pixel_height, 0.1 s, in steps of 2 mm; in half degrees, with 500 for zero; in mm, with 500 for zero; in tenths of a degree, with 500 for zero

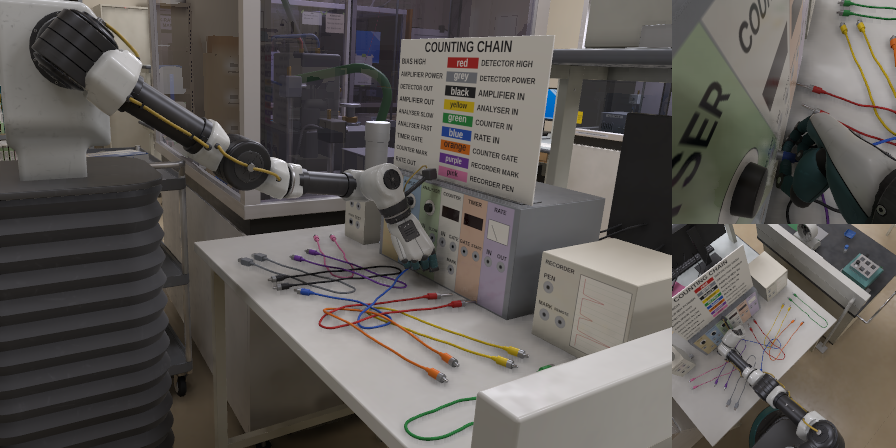R 219 428 1212, 30 78 55, 38 42 -82, 1, tips 14 36 105, 19 57 108, 6 45 63, -10 43 56, -22 42 51. Base. Camera 1266, 1 27 96, 100 -3 0

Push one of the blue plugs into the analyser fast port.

R426262420500499499499t507519488i505480487m500499500r500500500l501500500 B500500500
